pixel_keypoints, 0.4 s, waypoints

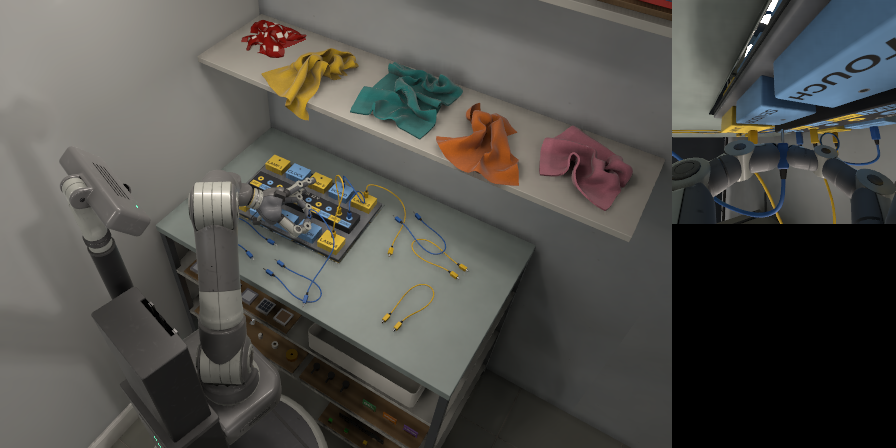R -77 -15 1776, 84 31 44, -1 -81 59, 5, tips 0 -16 157, 30 126 155, 0 12 159, -30 126 155. Base. Camera 1381, 0 -67 -74

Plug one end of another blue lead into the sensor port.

R440475505475496506475491503t500511493i500499500m500480489r500500499 B500500500
